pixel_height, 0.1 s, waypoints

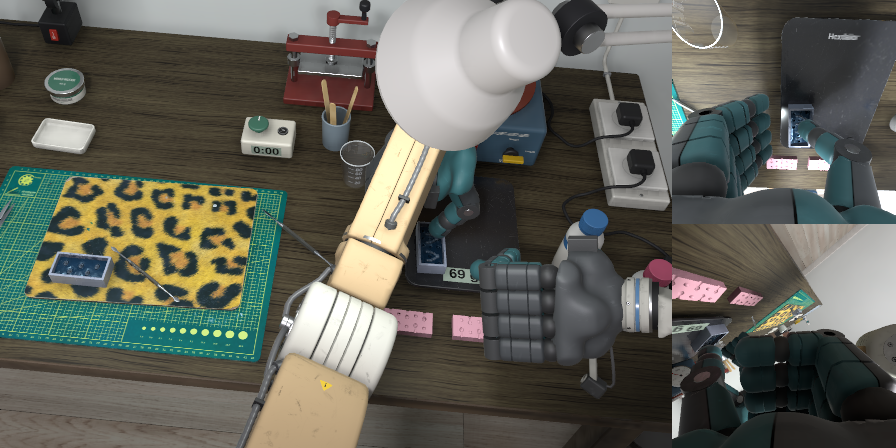R 184 717 434, -89 37 25, -43 -53 -73, 51, tips 0 -106 175, 43 -29 118, 14 -29 118, -14 -29 118, -43 -29 118. L 144 786 600, -1 100 -1, 100 1 -5, 40, tips 0 35 181, 43 -31 184, 14 -31 184, -14 -31 184, -43 -31 184. Camera 855, 3 80 60, 100 -4 0

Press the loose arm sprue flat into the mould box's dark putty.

R472301143499499500499t500500499i500500500m500500500r500500500l500500500 L412224060500500500501t500499500i500500500m500500500r500500500l500500500
